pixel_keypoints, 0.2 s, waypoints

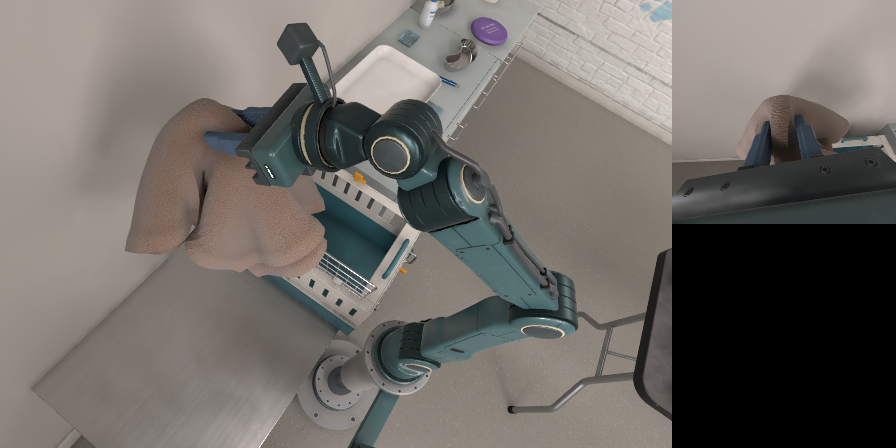R -127 -110 426, -84 -17 51, 45 -75 48, 30. Camera 1219, 17 -45 -87

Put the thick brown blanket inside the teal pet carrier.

R524291620438299621456275604
